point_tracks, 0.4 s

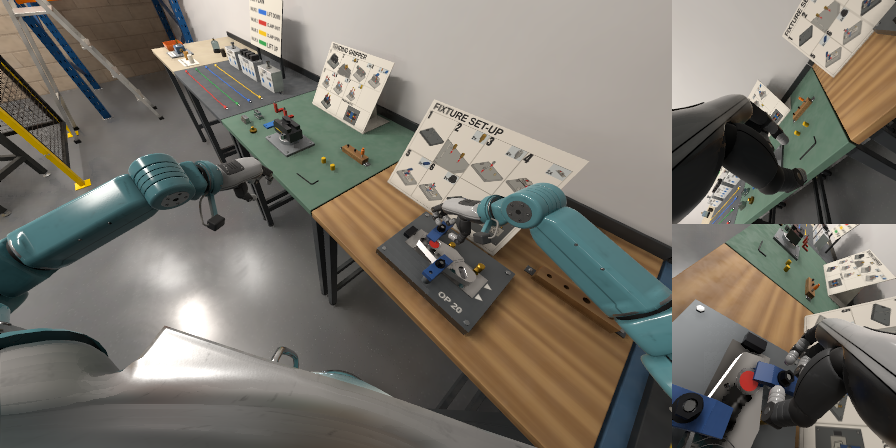R 290 20 602, 0 63 78, -40 -71 58, 20, tips 16 22 107, 17 71 108, 6 44 74. L -188 -88 561, 4 24 97, -64 75 -16, 24, tips 15 -20 124, 15 -73 125, 6 -44 74. Base. Camera 575, 0 -62 -78
0: (462.5, 198.7, 0.509)
1: (448.0, 236.0, 0.591)
2: (438.0, 225.1, 0.614)
3: (0.016, 0.022, 0.107)
4: (0.017, 0.071, 0.108)
5: (0.006, 0.044, 0.074)
10: (237.7, 164.0, 0.444)
11: (253.7, 194.2, 0.557)
12: (265.9, 181.6, 0.564)
13: (0.015, -0.020, 0.124)
14: (0.015, -0.073, 0.125)
15: (0.006, -0.044, 0.074)
base: (0.000, 0.000, 0.000)

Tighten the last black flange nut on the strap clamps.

0: (459.1, 195.0, 0.539)
1: (446.5, 230.4, 0.622)
2: (435.3, 221.2, 0.643)
3: (0.016, 0.023, 0.107)
4: (0.018, 0.071, 0.108)
10: (237.7, 163.9, 0.445)
11: (253.7, 194.2, 0.557)
12: (265.9, 181.5, 0.564)
15: (0.006, -0.044, 0.073)
